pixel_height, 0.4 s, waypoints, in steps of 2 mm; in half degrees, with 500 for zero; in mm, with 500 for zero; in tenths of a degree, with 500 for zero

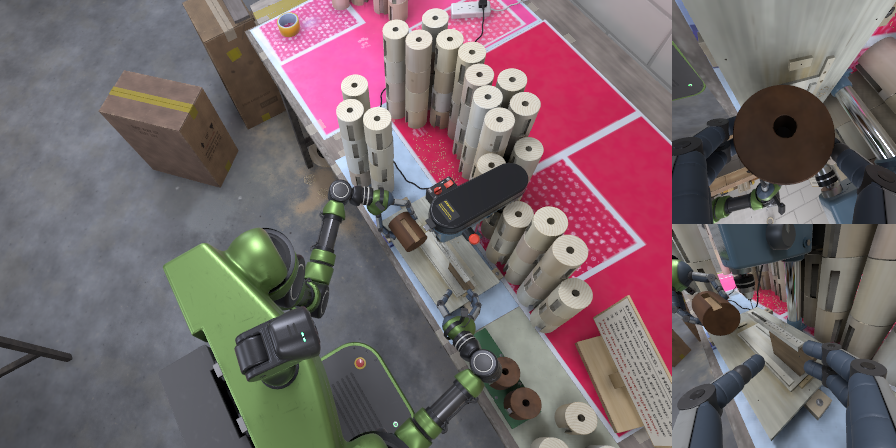R 184 1442 387, 14 38 92, 99 0 -16, 40, tips 0 -29 145, 12 28 147, -12 28 146. L 31 1471 633, 61 64 -46, 78 -42 46, 74, tips 0 45 145, 12 -46 147, -12 -46 146. Base. Camera 2319, -12 91 40, 99 13 0

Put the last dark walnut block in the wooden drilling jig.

R458294439500500500501t500500500i500500499m500500500 L406222421499500499485t500467493i500527496m500528496 B500500500
